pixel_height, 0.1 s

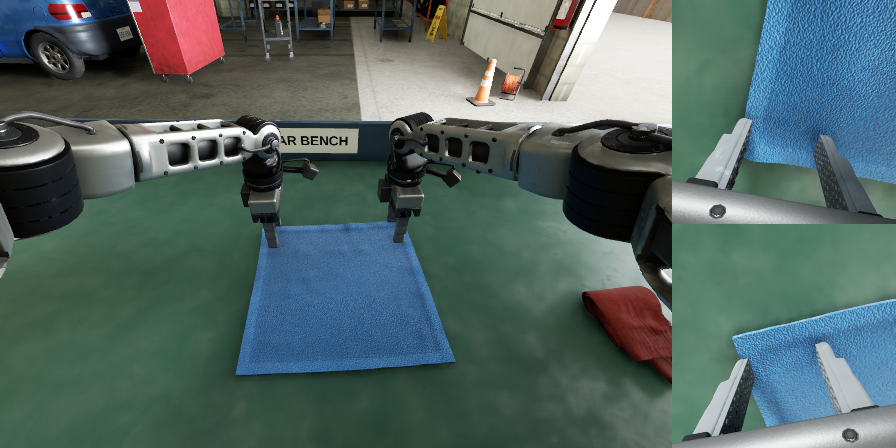R 127 421 469, 0 100 0, 6 0 -100, 54. L -129 420 453, 0 100 0, 7 0 -100, 54. Base. Head 0 41. Camera 662, 0 66 75, 100 0 0

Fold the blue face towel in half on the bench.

R394227238 L274231241 E499501
